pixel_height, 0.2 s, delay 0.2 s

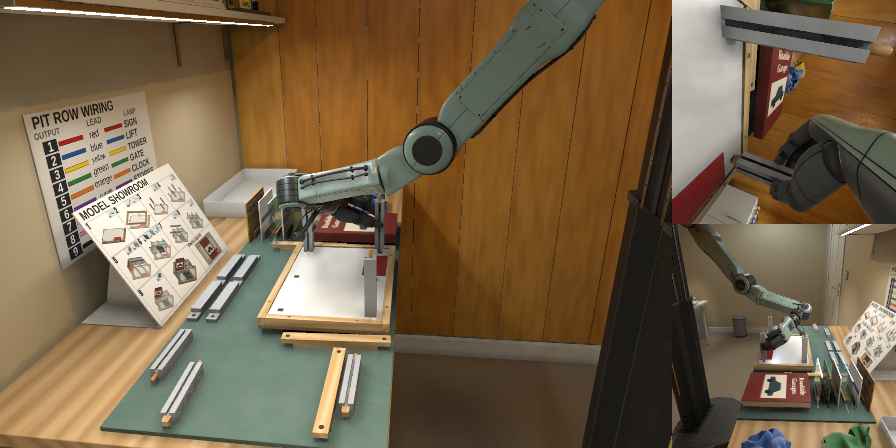R 91 445 1185, 90 43 -2, 3 -1 100, 19, tips 20 37 149, 31 75 150, 9 74 150, -13 52 68. Base. Camera 581, -1 36 93, 100 3 0

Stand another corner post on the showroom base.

R376221130498499502485t501519495i499490497m499491497r500499500 B500500500
